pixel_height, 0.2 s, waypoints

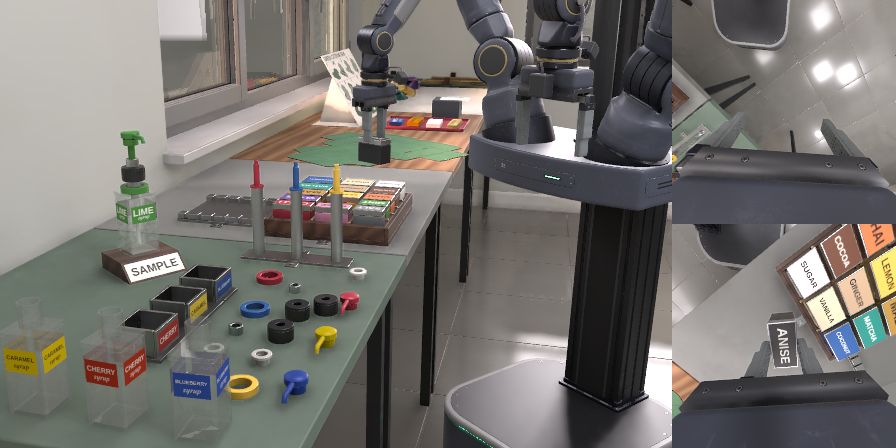R 92 331 1808, 0 100 0, -68 0 -73, 38. L 350 236 1219, 0 100 0, 57 0 -82, 110. Base. Camera 495, 0 29 96, 100 0 0

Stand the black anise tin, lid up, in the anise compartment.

R365139164500482500494 L550142259 B500500500
